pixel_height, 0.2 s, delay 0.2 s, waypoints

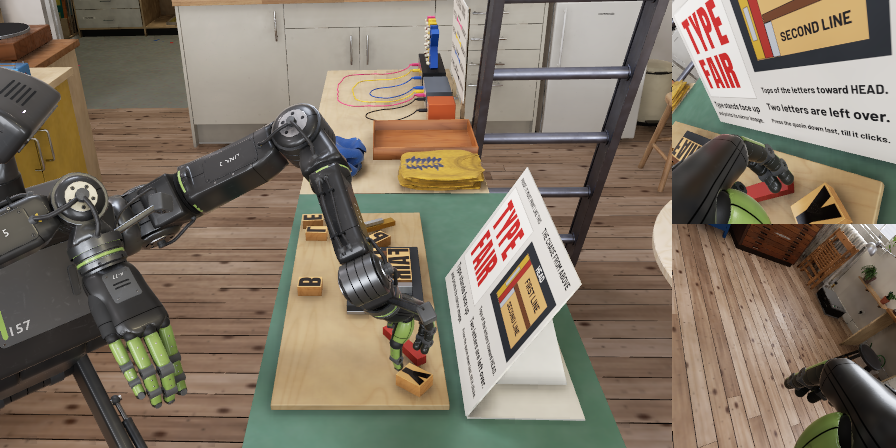R -249 563 689, 0 100 0, 65 0 -76, 96, tips 15 -12 123, 21 106 124, 4 106 125, -13 107 122, -28 104 102. L 102 755 936, -1 100 0, -66 -1 -75, 47, tips 15 -16 124, 23 -78 125, 7 -78 125, -10 -40 66, -22 -39 59. Base. Camera 828, -1 47 88, 100 3 0

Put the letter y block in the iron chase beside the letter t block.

R152364264500500500500t500500500 L413367047501499500501t500500500i500500500r500500500l500499500 B500500500
